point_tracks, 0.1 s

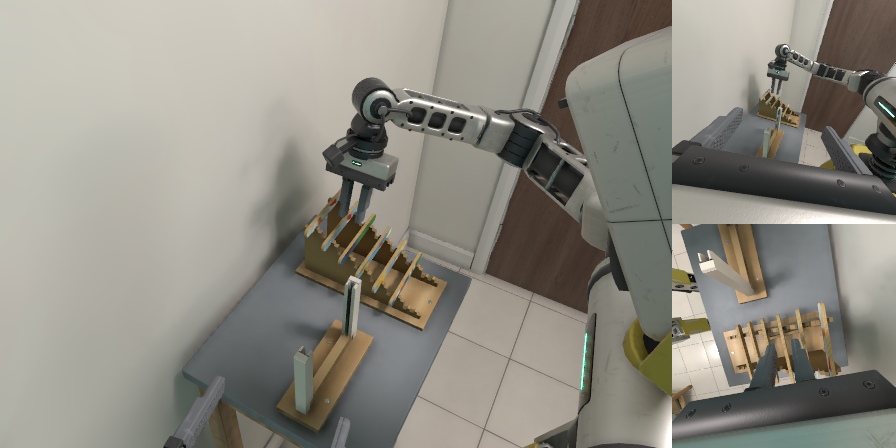R 29 -20 955, -15 84 51, -88 -36 32, 21. L -54 171 481, 25 -49 84, 95 27 -13, 110. Base. Camera 1685, 3 -71 -70
0: (363.3, 150.7, 0.893)
1: (361.5, 215.9, 0.948)
2: (341.2, 207.9, 0.961)
10: (217.8, 544.6, 0.381)
11: (344.2, 435.9, 0.473)
12: (209.0, 390.2, 0.490)
base: (0.000, 0.000, 0.000)

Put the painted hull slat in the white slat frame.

0: (363.2, 151.3, 0.894)
1: (361.4, 216.5, 0.949)
2: (341.1, 208.5, 0.962)
10: (217.7, 544.7, 0.381)
11: (344.1, 436.0, 0.473)
12: (208.9, 390.2, 0.489)
